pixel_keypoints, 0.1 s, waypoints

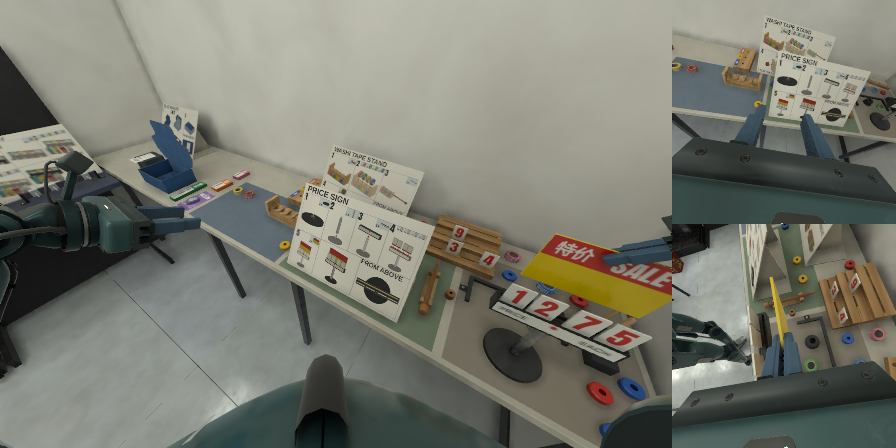R 512 61 414, -56 34 76, 54 -55 64, 3. L -287 -12 425, 51 -10 85, 81 38 -45, 50. Base. Camera 1445, 0 -76 -65

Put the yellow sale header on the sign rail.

R876538459767568472765558464 L259498501358499501340479501 B500500500
